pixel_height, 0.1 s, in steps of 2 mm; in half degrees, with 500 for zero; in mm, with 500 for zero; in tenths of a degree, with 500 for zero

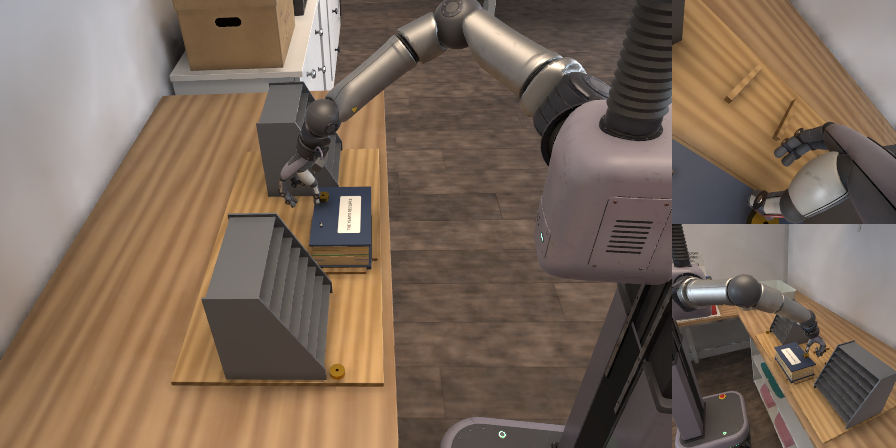R -109 711 944, 22 97 -6, -94 23 25, 42, tips 17 11 104, 20 65 105, 6 66 105, -9 34 55. Base. Camera 1561, -4 64 77, 100 6 0

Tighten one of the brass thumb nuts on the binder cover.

R308193425500500500496t495505500i500500500m500500500r500500499 B500500500
